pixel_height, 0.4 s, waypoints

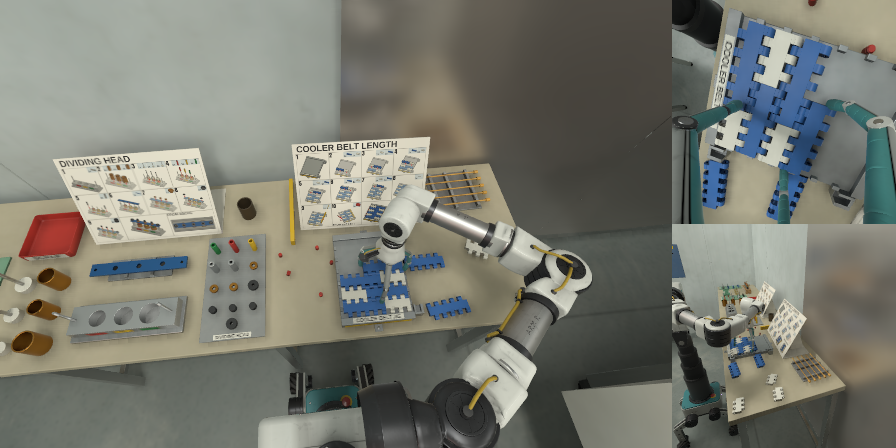R 139 952 353, -2 99 -13, 10 13 99, 142, tips 0 -76 199, 67 39 199, -67 39 199. Base. Head -6 60. Camera 994, 0 87 49, 100 0 0

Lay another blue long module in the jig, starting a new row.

R381278041500500500491t500494500i492501503m508502503 B500500500
